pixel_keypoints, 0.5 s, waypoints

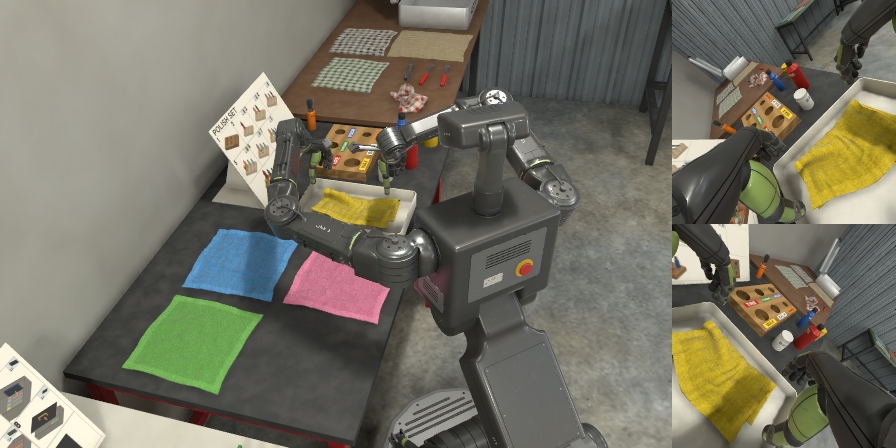R 151 -124 1885, 6 79 61, 9 -61 78, 72, tips 15 3 124, 21 90 125, 4 90 125, -13 91 121, -28 92 108. L -45 -155 1941, 6 78 62, -49 56 -66, 72, tips 15 -3 124, 21 -90 126, 4 -90 125, -13 -90 122, -28 -91 109. Base. Camera 1206, -6 -79 -61

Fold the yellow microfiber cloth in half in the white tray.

R545394504545455509547440494t500519500i500478500m500478500r500478500l500478501 L481370500477432502491411499t500500500i500500500m500500501r500500500l500499500 B500500500
